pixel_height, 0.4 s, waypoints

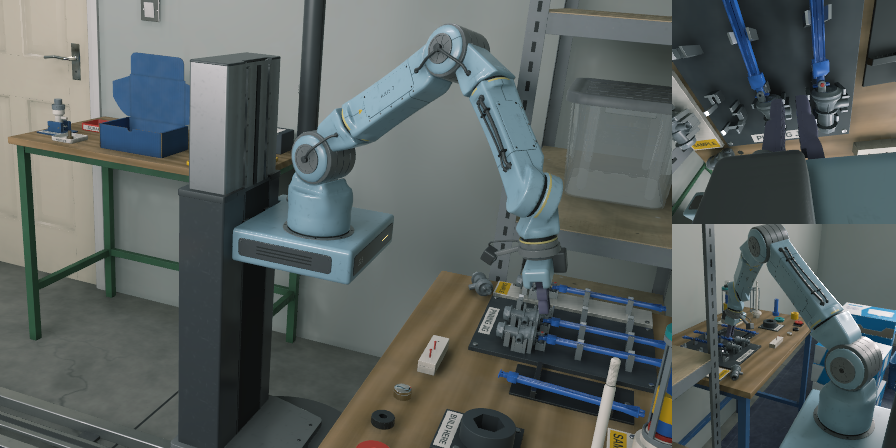R 399 499 1151, 23 97 -8, -35 0 -94, 12. Base. Camera 566, 2 31 95, 100 -7 0

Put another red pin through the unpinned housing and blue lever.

R471313066508500519500 B500500500
